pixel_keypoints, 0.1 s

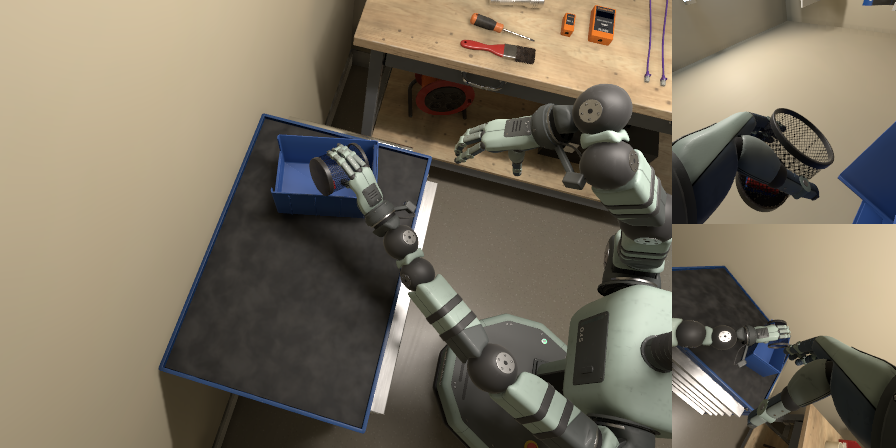R 257 -102 811, -1 37 93, -96 -26 9, 81, tips 13 -10 103, 18 89 104, 3 90 105, -11 90 102. L 13 -121 1005, -65 -49 58, 13 68 72, 78, tips 12 7 104, 18 -85 105, 4 -82 106, -11 -86 102. Camera 1087, 2 -37 -93

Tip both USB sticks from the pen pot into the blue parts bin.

R675350500679420500621398500 L552443511507436494507386512t499476503i500509502m500514499r500504500
